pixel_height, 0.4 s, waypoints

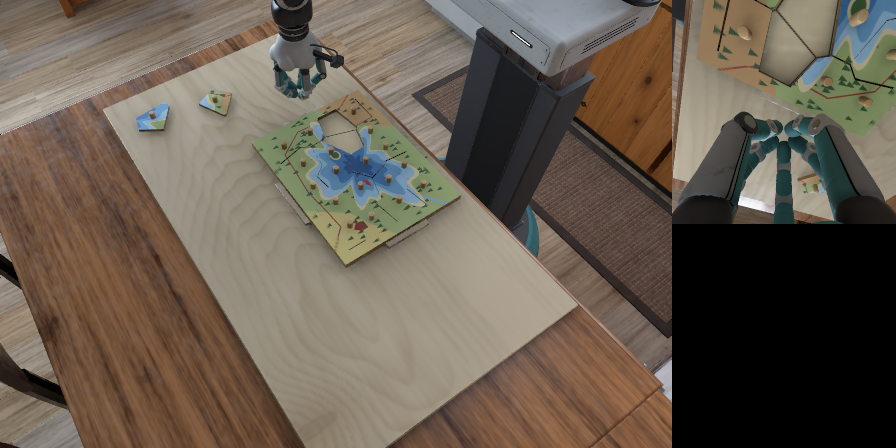R -91 825 868, 0 100 0, -99 0 -11, 13, tips 0 -16 145, 14 -4 144, 8 11 143, -8 11 144, -14 -4 144. Base. Camera 907, -1 85 53, 100 1 0

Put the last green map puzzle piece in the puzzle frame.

R232085074501489500511t500497503i505499503m504506503r496505503l494498503 B500500500
